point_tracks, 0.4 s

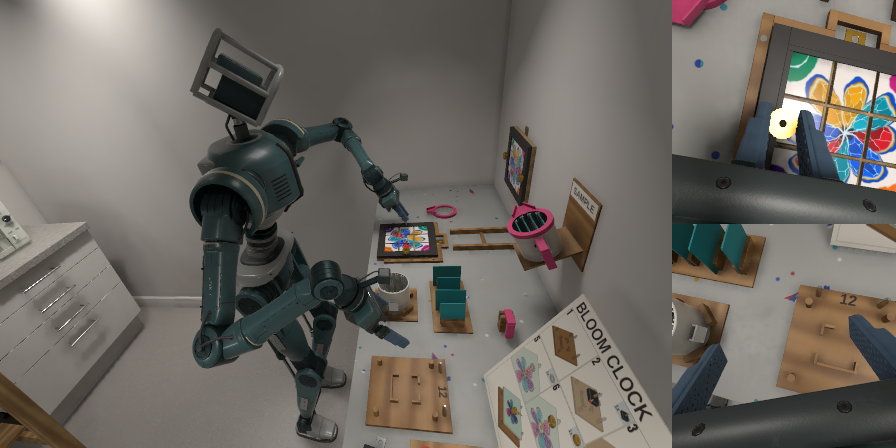R 125 219 741, 69 53 50, 24 48 -85, 110. L 268 -32 1273, 63 70 33, -18 54 -82, 23. Base. Camera 751, -16 -84 -52
0: (355.6, 298.2, 0.681)
1: (380.2, 301.0, 0.795)
2: (402.6, 343.1, 0.686)
10: (386.2, 192.0, 1.234)
11: (404.1, 217.7, 1.256)
12: (404.1, 211.9, 1.291)
base: (0.000, 0.000, 0.000)

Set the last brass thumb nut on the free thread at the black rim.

0: (355.7, 298.4, 0.681)
1: (380.3, 301.1, 0.796)
2: (402.7, 343.3, 0.686)
10: (388.2, 192.4, 1.252)
11: (405.9, 217.0, 1.277)
12: (405.8, 212.5, 1.305)
